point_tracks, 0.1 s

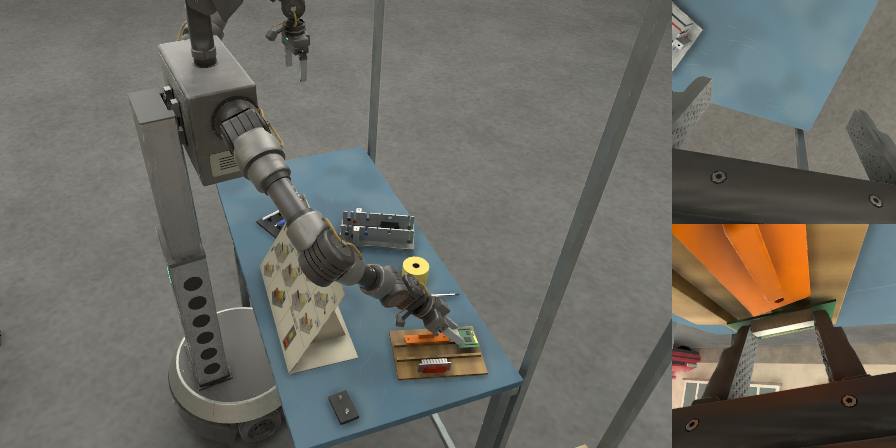R 329 300 1569, 71 59 38, -8 -47 88, 47. L -127 -490 1809, 0 77 64, -43 -58 69, 110. Base. Camera 2124, 0 -76 -64
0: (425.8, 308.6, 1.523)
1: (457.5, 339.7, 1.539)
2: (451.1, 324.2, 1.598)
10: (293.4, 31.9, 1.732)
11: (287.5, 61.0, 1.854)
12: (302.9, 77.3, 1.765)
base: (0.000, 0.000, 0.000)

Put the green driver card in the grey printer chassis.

0: (425.9, 307.1, 1.520)
1: (457.1, 336.9, 1.541)
2: (451.8, 324.1, 1.590)
10: (293.4, 31.9, 1.732)
11: (287.6, 61.0, 1.854)
12: (303.0, 77.2, 1.764)
